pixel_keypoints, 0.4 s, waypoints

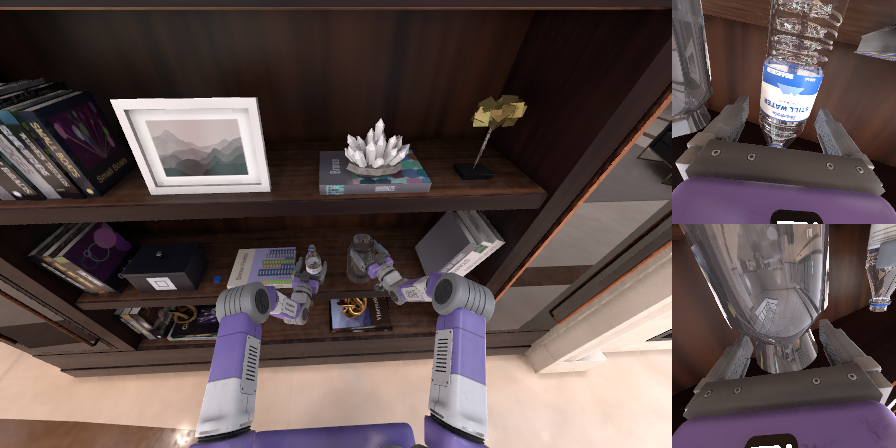R 112 99 957, -51 -58 63, -86 34 -38, 94. L -96 162 989, 19 -66 73, -98 -13 14, 94. Camera 907, 0 -74 -67

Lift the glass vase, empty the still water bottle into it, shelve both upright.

R560591442550547448527565446 L461622434457577441485584440
